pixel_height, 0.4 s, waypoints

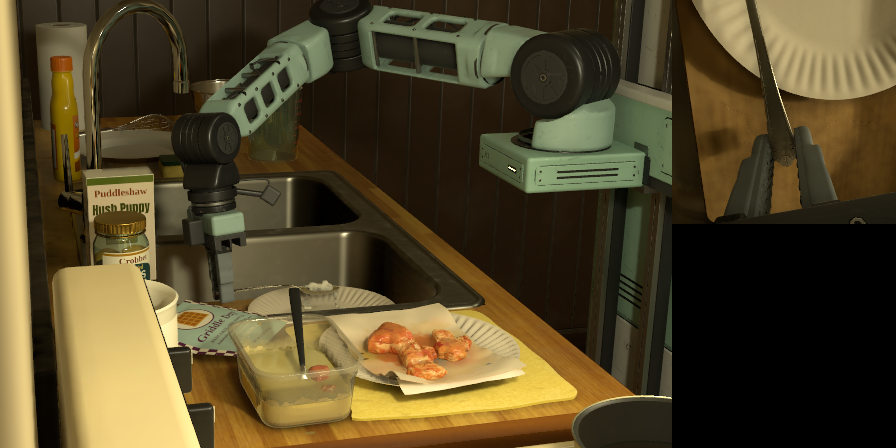R -153 548 1521, 10 99 -10, 43 -14 -89, 18. Camera 639, 0 28 96, 100 -2 0

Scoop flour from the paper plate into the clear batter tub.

R222284105525502507483
